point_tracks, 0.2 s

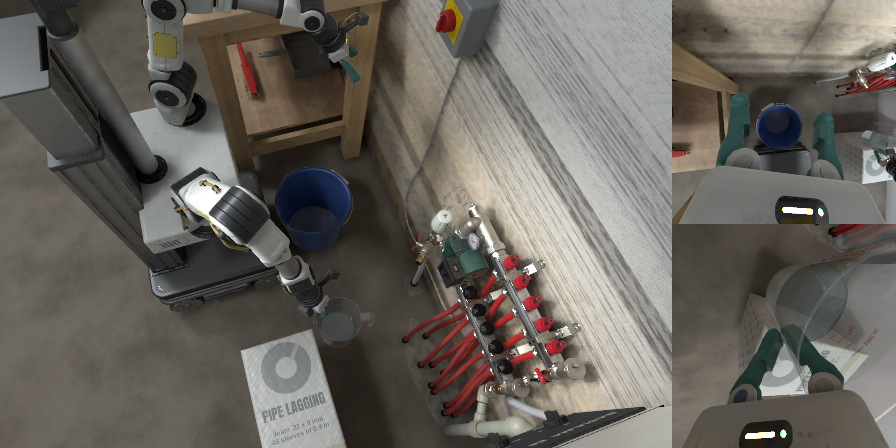R -41 242 1243, 25 57 78, 82 30 -48, 4. L 46 -417 1175, 53 34 78, 5 90 -43, 72. Camera 1705, 4 -43 -90
0: (307.1, 290.8, 1.150)
1: (316.8, 308.7, 1.249)
2: (323.7, 312.0, 1.238)
10: (327.8, 33.4, 1.082)
11: (353.9, 77.3, 1.155)
12: (351.4, 50.9, 1.195)

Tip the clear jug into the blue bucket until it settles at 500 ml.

0: (314.3, 274.4, 1.173)
1: (325.2, 291.7, 1.274)
2: (331.5, 293.2, 1.265)
10: (327.7, 33.3, 1.082)
11: (353.8, 77.2, 1.155)
12: (351.3, 50.9, 1.195)
